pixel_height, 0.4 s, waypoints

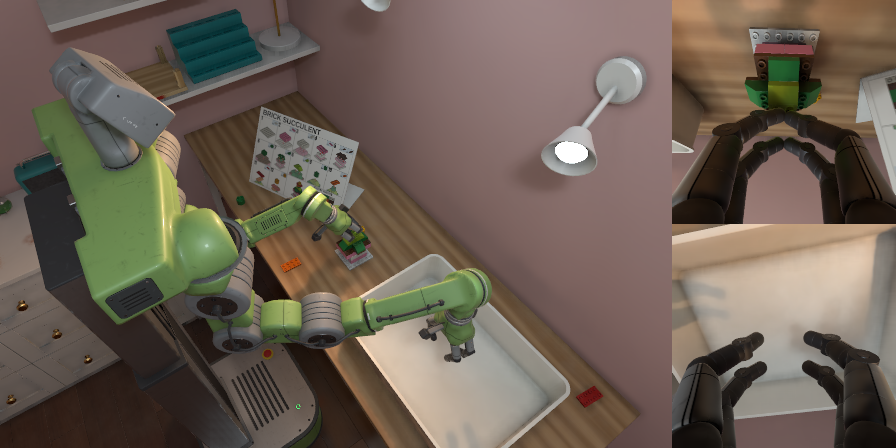R 228 998 443, 0 100 0, -43 0 90, 41, tips 18 -28 147, 18 29 147, -18 28 146, -18 -28 146. L 9 1062 859, 46 84 30, -54 0 84, 0, tips 16 7 143, 18 -6 144, -18 -7 145, -18 7 145. Base. Camera 1195, -3 77 64, 100 4 0

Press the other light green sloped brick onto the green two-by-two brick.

R447342196500500500500 L352231124499500501500t502493498i500515493m500515492r500484492 B500500500
